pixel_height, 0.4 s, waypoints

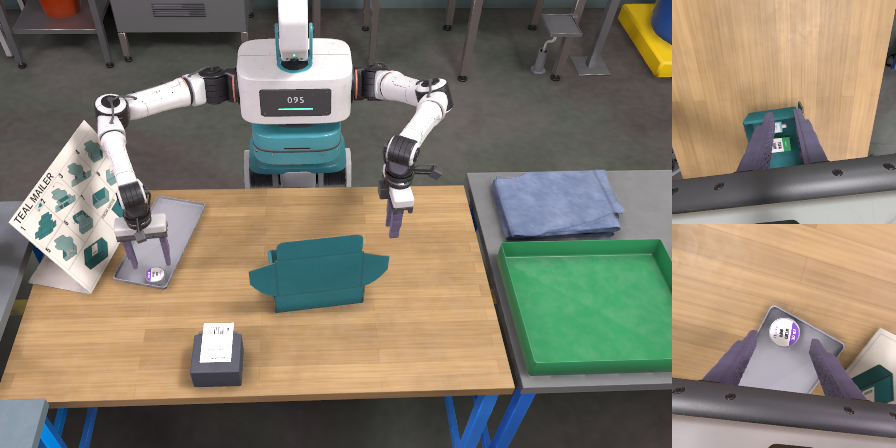R -481 1413 1136, 0 100 0, -99 0 -16, 78. L 170 1218 1101, 0 100 0, 16 0 -99, 29. Base. Camera 1491, 2 74 67, 100 -2 0

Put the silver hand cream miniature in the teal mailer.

R154272028500500501497 L391227273 B500500500
